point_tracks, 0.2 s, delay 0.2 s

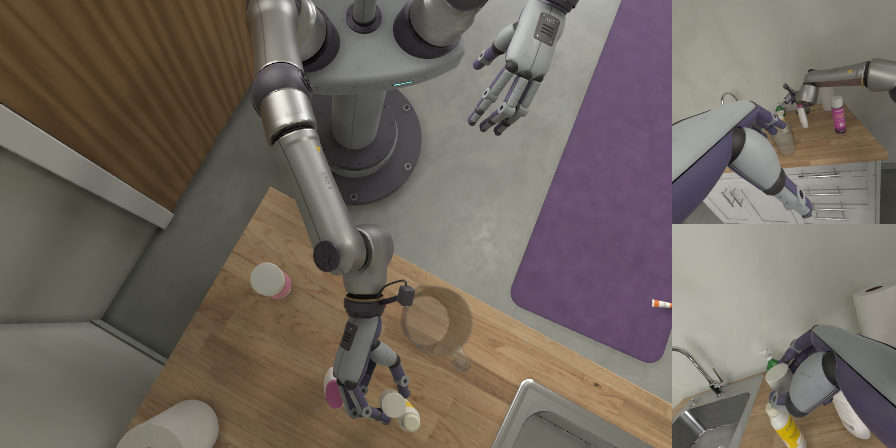R 87 282 802, 56 77 31, -72 63 -28, 33, tips 16 26 137, 25 76 138, 5 74 137, -11 28 71. L 233 -214 816, -40 42 82, 12 -86 50, 106, tips 17 12 136, 28 -115 137, 5 -116 138, -18 -116 134. Camera 1054, 0 -18 -98
0: (348.5, 349.0, 0.765)
1: (401.6, 389.6, 0.810)
2: (378.6, 414.0, 0.795)
3: (0.016, 0.026, 0.137)
4: (0.025, 0.076, 0.138)
5: (0.005, 0.074, 0.137)
6: (-0.011, 0.028, 0.071)
10: (533.5, 36.2, 0.718)
11: (479.0, 62.2, 0.847)
12: (480.7, 119.3, 0.785)
13: (0.017, 0.012, 0.136)
14: (0.028, -0.115, 0.137)
15: (0.005, -0.116, 0.138)
16: (-0.018, -0.116, 0.134)

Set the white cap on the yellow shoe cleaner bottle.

0: (348.2, 356.4, 0.764)
1: (398.2, 400.2, 0.806)
2: (381.7, 417.9, 0.795)
3: (0.018, 0.037, 0.134)
4: (0.024, 0.070, 0.137)
5: (0.005, 0.070, 0.136)
10: (533.5, 36.2, 0.718)
11: (479.0, 62.1, 0.847)
12: (480.6, 119.3, 0.785)
